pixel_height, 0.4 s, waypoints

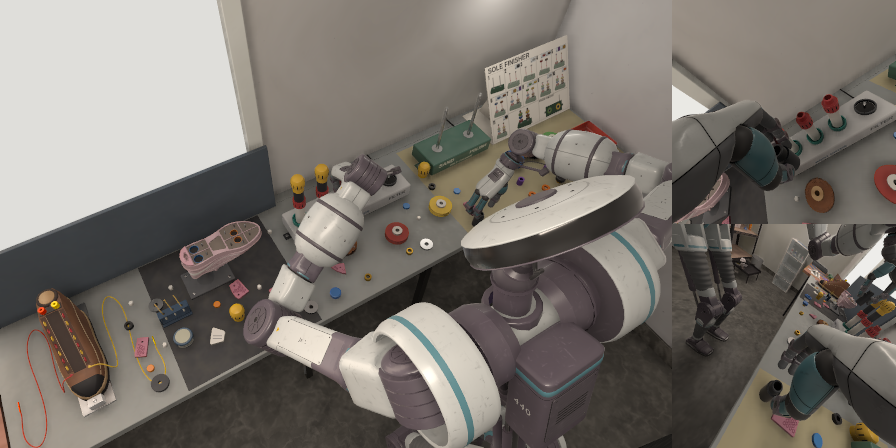R 505 1309 1007, 0 100 0, -85 0 -53, 49, tips 21 23 153, 34 93 155, 9 93 155. L 42 1165 935, -1 100 -1, 51 0 -86, 23, tips 22 -36 153, 34 -81 155, 9 -78 154. Base. Camera 1403, 1 81 58, 100 -1 0

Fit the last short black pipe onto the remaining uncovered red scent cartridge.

R483206094500500500501t500500500i500500500m500501500 L348170248501500500485t502478493i499511497m500511496 B500500500
